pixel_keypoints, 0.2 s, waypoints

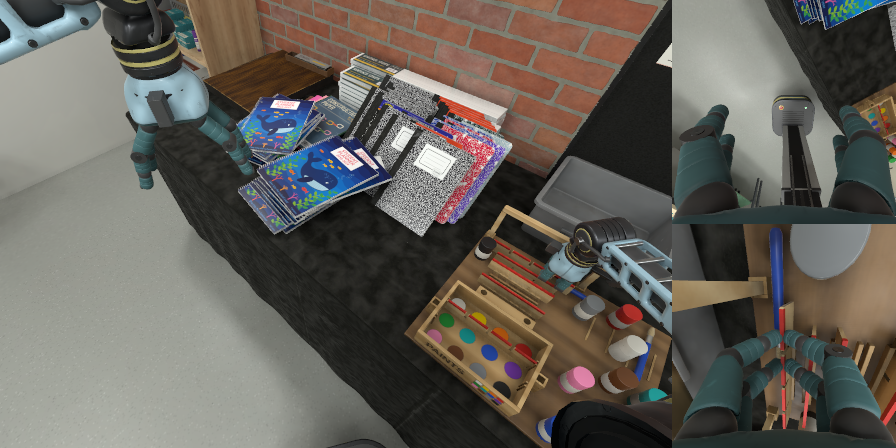R 523 122 767, 19 44 88, -66 72 -22, 0, tips 19 -8 130, 19 6 130, -19 6 130, -19 -8 131. L -192 -82 442, 0 63 78, 98 -17 14, 112, tips 19 66 131, 19 -66 131, -19 -66 131, -19 66 131. Base. Camera 718, 0 -63 -78

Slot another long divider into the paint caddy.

R736555480720566485715577488t500519489i500474484m500474483r500529481 L326283502 B500500500
